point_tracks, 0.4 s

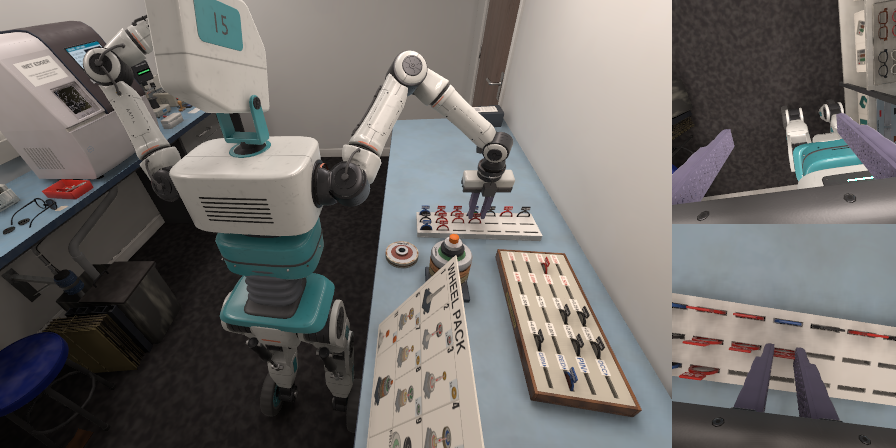R 452 -32 988, 14 64 76, 98 2 -19, 25. L -319 -385 962, 11 78 62, 97 4 -22, 128. Base. Camera 700, -11 -77 -62
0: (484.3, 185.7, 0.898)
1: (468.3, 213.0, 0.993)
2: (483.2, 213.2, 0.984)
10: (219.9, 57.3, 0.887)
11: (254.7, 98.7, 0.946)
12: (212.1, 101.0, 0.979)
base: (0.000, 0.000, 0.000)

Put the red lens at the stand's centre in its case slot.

0: (487.4, 171.6, 0.868)
1: (475.1, 201.0, 0.961)
2: (482.1, 201.2, 0.956)
10: (220.0, 57.3, 0.887)
11: (254.7, 98.8, 0.946)
12: (212.1, 101.0, 0.979)
